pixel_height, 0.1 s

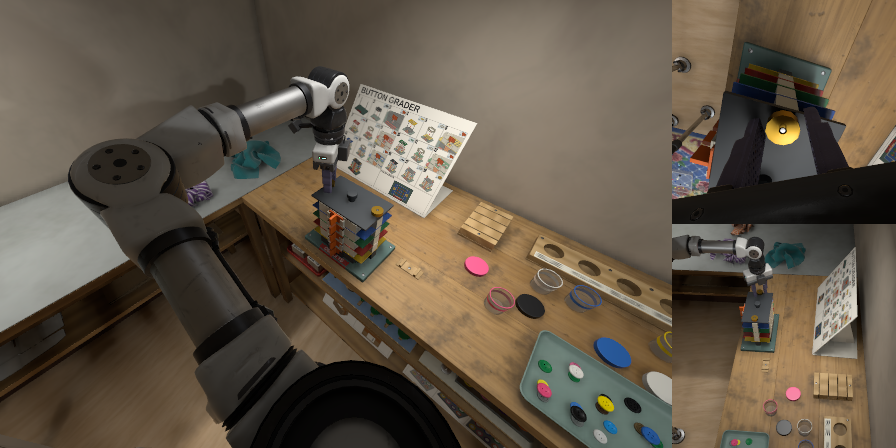R -15 408 523, 0 100 0, 22 0 98, 37. Base. Head 10 47. Camera 594, 0 73 68, 100 0 0

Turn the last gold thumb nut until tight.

R329181187500500500480 E501500
